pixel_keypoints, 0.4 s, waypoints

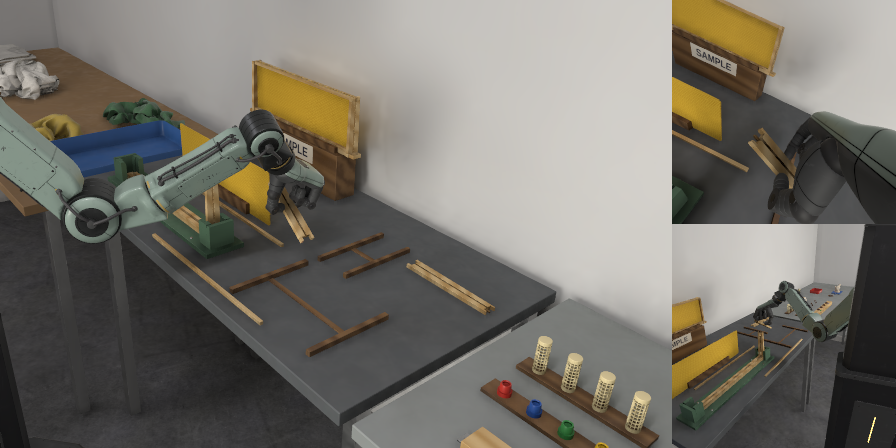R -102 -30 1479, -21 78 59, 78 -24 58, 14, tips 22 33 129, 23 78 131, 8 54 76, -14 51 67. Base. Camera 779, 4 -89 -46

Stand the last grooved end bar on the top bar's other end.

R428371551410429559418425553t501516493i503483492m500500500r500500500 B500500500
